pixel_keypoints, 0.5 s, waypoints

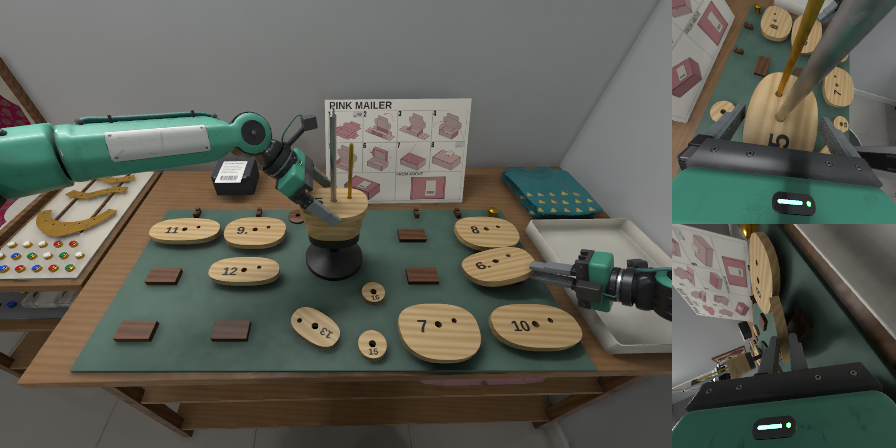R 441 103 648, -61 -7 79, 35 87 36, 15. L -9 -46 620, 71 52 48, 6 63 -78, 110. Base. Head 0 44. Camera 1397, 0 -72 -70

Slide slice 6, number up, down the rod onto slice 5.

R802540378715518399716532393 L416387487462472484464423489 B500500500 E501500
